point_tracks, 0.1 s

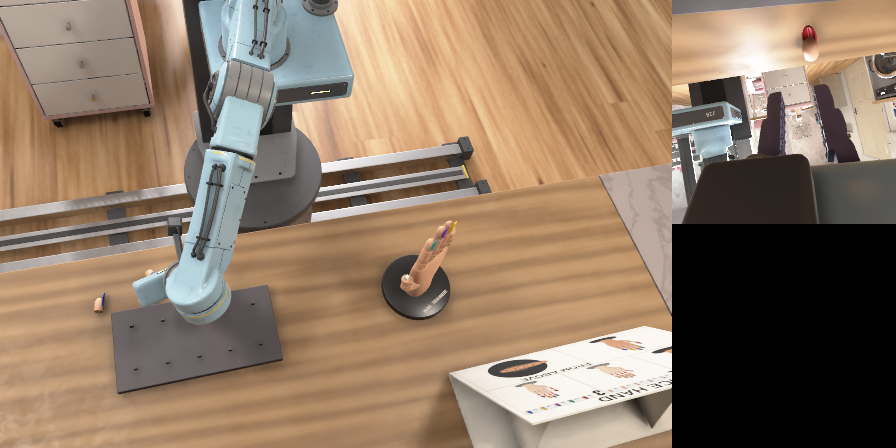R -299 84 1151, -45 -11 89, -84 37 -38, 24. Base. Camera 1129, 10 -49 -87
0: (186.6, 281.7, 1.044)
1: (182.0, 264.5, 1.159)
2: (159.0, 274.3, 1.142)
base: (0.000, 0.000, 0.000)

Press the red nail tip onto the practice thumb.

0: (174.2, 288.6, 1.055)
1: (170.4, 267.6, 1.168)
2: (148.0, 278.7, 1.152)
